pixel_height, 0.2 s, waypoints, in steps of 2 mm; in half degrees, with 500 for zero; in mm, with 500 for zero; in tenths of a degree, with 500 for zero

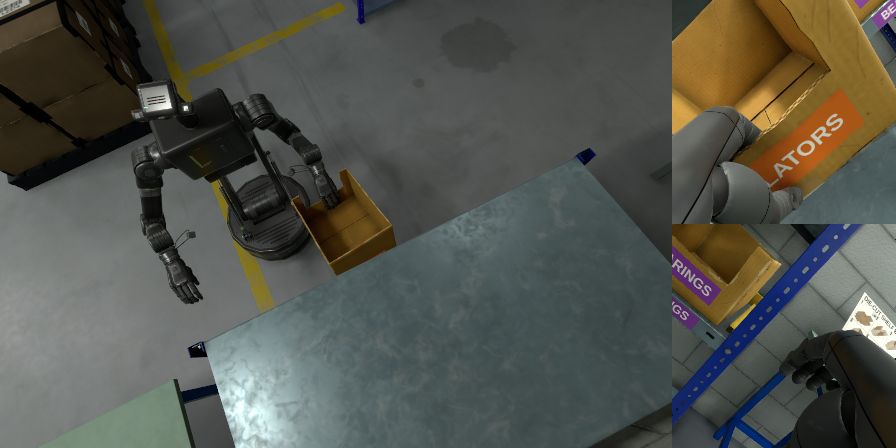R -662 1223 203, 20 86 -47, 47 -50 -73, 72, tips 15 3 125, 21 90 126, 4 90 125, -13 91 122, -28 93 108. L -180 1308 550, 23 87 -44, -28 49 82, 0, tips 16 -37 124, 20 -52 125, 4 -50 125, -12 -49 121, -27 -50 109. Base. Camera 2123, -11 94 34, 99 12 0

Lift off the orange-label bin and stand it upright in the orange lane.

R197289450500500500501t500500500i500500500r500500500l500499500 L329205407500500500501t500470486i499517492m501507496r501503498l500500500 B500560500
